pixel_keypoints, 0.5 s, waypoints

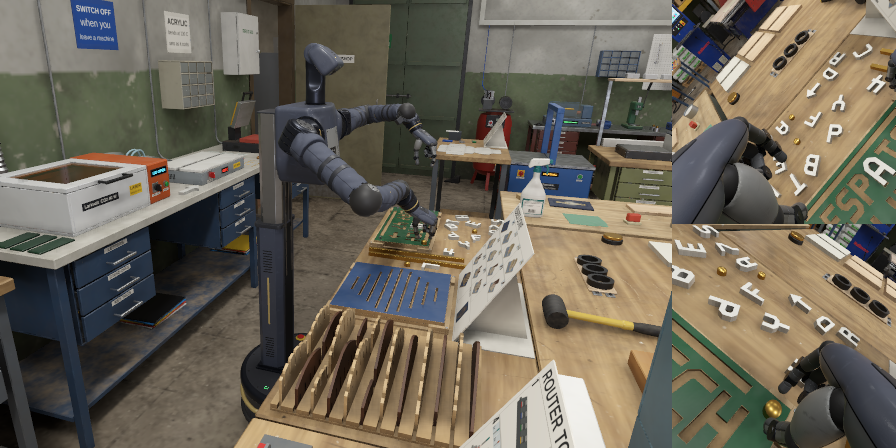R 326 44 1742, 2 86 50, 100 0 -4, 17, tips 15 24 125, 15 69 125, 7 44 69, -9 40 61, -21 39 55. L 363 -251 1938, -2 95 32, -83 -20 53, 31, tips 15 -15 125, 15 -79 126, 6 -44 74, -10 -40 66, -22 -39 60. Base. Camera 653, 2 -95 -32

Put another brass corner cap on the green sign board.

R589468497581510497594510497t500499500i500502500m499500506r500500505l500500504 L589363500t500500500m500500500r500500500l500500500 B500500500
